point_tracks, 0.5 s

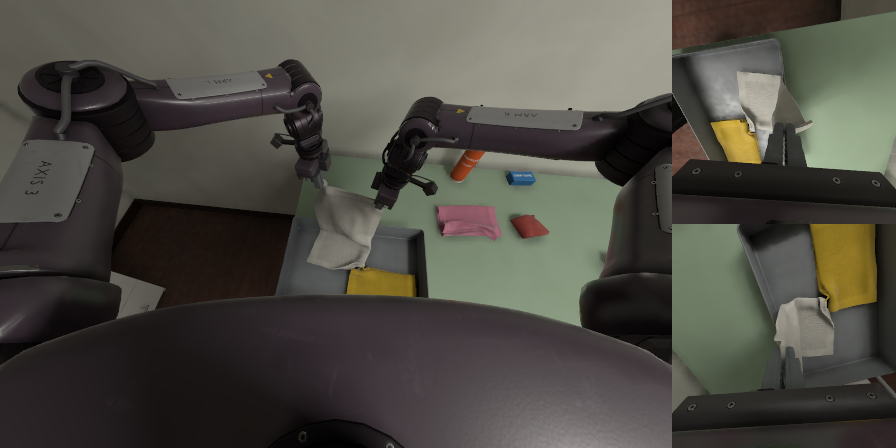R 130 -59 660, -9 42 90, -35 84 -42, 3. L -50 -121 665, 10 49 86, 34 -83 43, 2. Base. Head 0 62. Camera 844, 0 -47 -89
0: (392.3, 178.8, 0.551)
1: (380.2, 199.9, 0.665)
2: (378.1, 206.1, 0.655)
10: (310.1, 151.1, 0.562)
11: (319.6, 179.4, 0.670)
12: (316.7, 185.1, 0.660)
base: (0.000, 0.000, 0.000)
head: (0.001, 1.082)

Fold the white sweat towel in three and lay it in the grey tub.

0: (392.0, 188.6, 0.528)
1: (379.5, 209.7, 0.641)
2: (377.4, 215.4, 0.632)
10: (309.1, 157.3, 0.550)
11: (318.4, 185.5, 0.658)
12: (315.7, 190.7, 0.650)
